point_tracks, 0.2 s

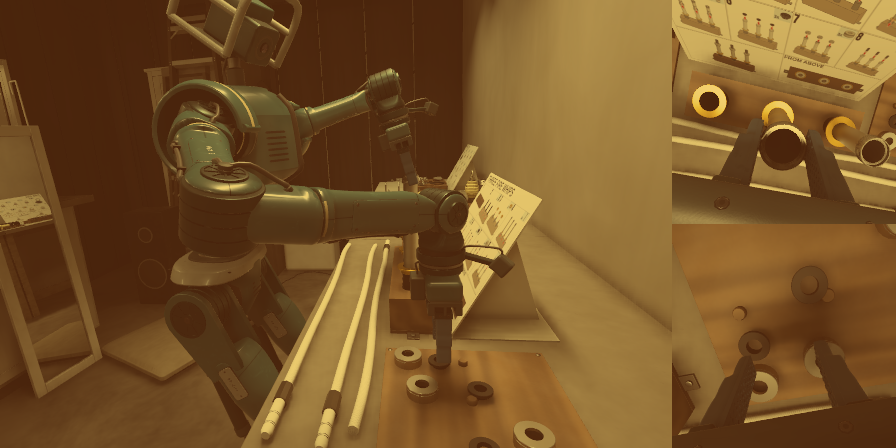R 163 183 601, 7 97 24, -15 24 -96, 54. L 171 -103 876, 32 93 18, -16 24 -96, 38. Base. Camera 388, -7 -97 -23
0: (439.7, 268.4, 0.573)
1: (438.1, 329.4, 0.636)
2: (443.2, 355.3, 0.565)
10: (395.3, 125.4, 0.855)
11: (411.4, 179.0, 0.848)
12: (410.7, 175.8, 0.903)
base: (0.000, 0.000, 0.000)

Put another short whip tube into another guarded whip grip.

0: (439.7, 268.6, 0.573)
1: (438.0, 329.6, 0.636)
2: (443.1, 355.5, 0.565)
10: (395.8, 139.8, 0.862)
11: (411.6, 192.7, 0.860)
12: (411.1, 189.3, 0.906)
